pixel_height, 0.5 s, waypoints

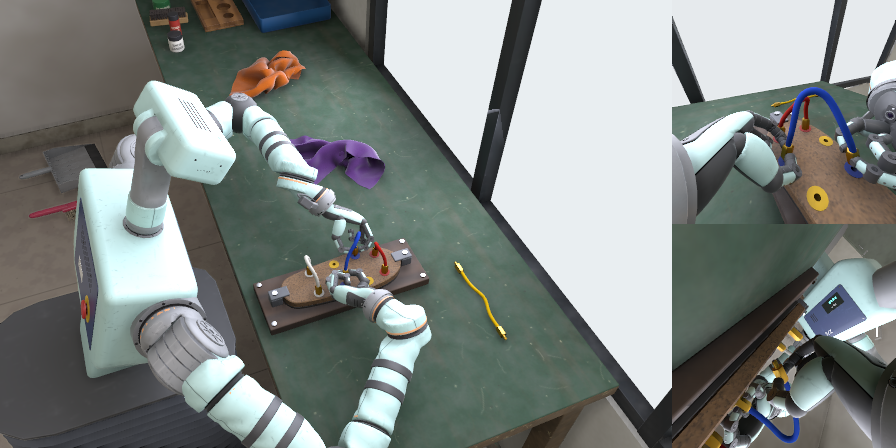R 16 1011 800, -9 12 99, -100 0 -9, 2, tips 16 27 90, 16 46 92, 5 38 53. L 42 1033 856, 15 70 -69, -98 0 -21, 3, tips 17 -27 91, 18 -48 91, 6 -38 52. Base. Camera 1084, 0 74 67, 100 0 0

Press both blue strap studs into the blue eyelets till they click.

R343270066500500500498t501511496i502487491m500500500 L355253050500500500497t501487493i499510494m500500500 B500500500
